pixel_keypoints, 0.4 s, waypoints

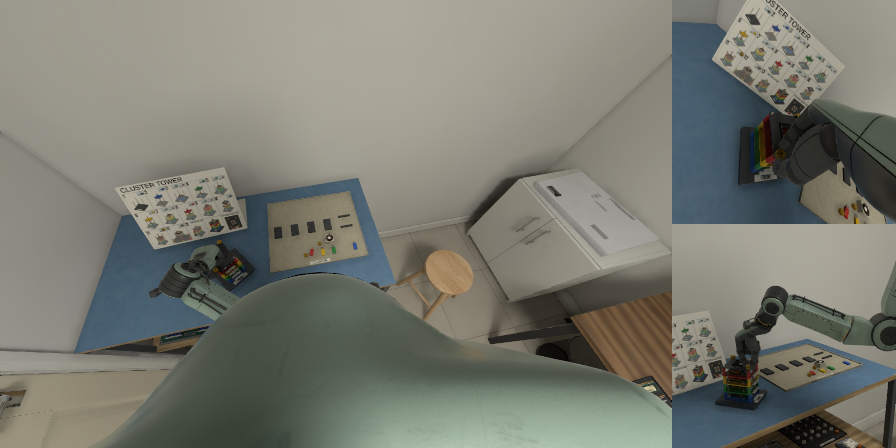R -443 167 819, 1 53 85, -28 -81 51, 8, tips 18 37 148, 21 76 150, 8 51 81, -13 49 72. Base. Camera 941, 0 -53 -85

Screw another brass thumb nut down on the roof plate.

R362547500380569505378564496t502504500i500497500m500501508r500500507 B500500500
